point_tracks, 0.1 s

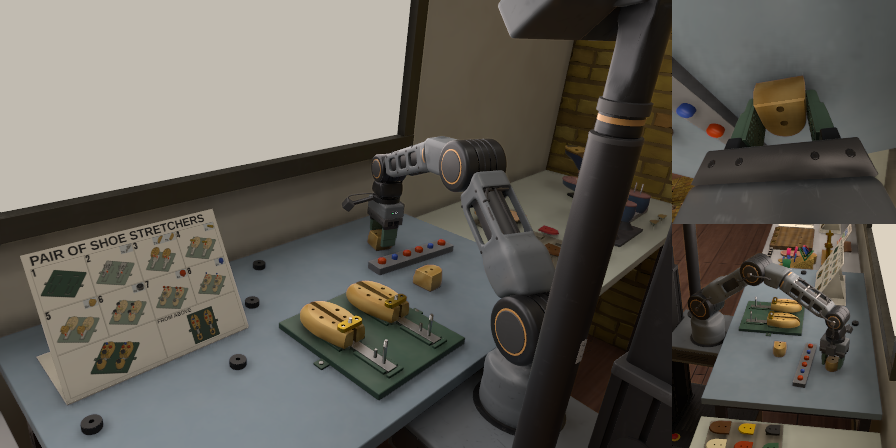R 121 34 1389, -5 92 40, -39 -39 83, 50. Base. Camera 600, 5 -92 -40
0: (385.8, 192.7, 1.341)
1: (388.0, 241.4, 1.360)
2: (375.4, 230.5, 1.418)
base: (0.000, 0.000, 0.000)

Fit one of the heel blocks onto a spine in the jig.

0: (385.9, 191.6, 1.340)
1: (387.1, 239.5, 1.363)
2: (376.4, 230.3, 1.413)
